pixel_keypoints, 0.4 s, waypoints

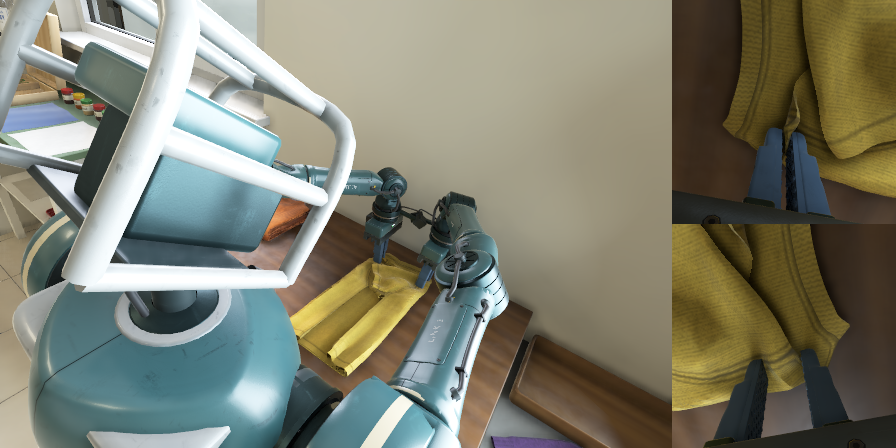R 216 135 916, -22 81 54, 58 -34 74, 28. L 112 84 967, -6 85 53, -59 39 -70, 6. Base. Camera 614, 12 -82 -56

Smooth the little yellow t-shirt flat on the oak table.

R602526502581590502588579496 L548489501538552498545544504 B500500500
